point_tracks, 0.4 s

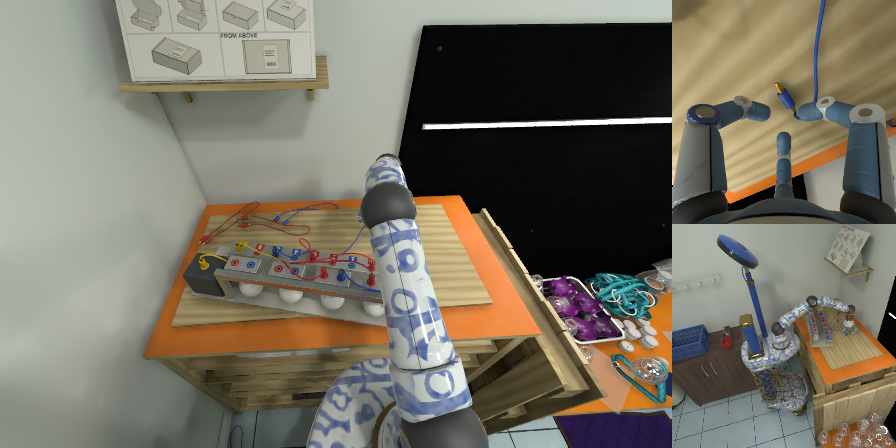R 137 9 943, -3 69 73, -43 -67 61, 35, tips 0 -25 132, 22 13 132, -22 13 133. Base. Head -3 46. Camera 1597, 0 -70 -72
0: (379.4, 200.2, 0.856)
1: (378.3, 231.0, 0.927)
2: (370.1, 220.5, 0.960)
3: (0.000, -0.025, 0.132)
4: (0.022, 0.013, 0.132)
5: (-0.022, 0.013, 0.133)
base: (0.000, 0.000, 0.000)
head: (-0.049, 0.798)

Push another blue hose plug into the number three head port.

0: (378.9, 202.6, 0.864)
1: (377.8, 233.2, 0.934)
2: (369.8, 222.8, 0.968)
3: (0.000, -0.026, 0.133)
head: (-0.050, 0.798)
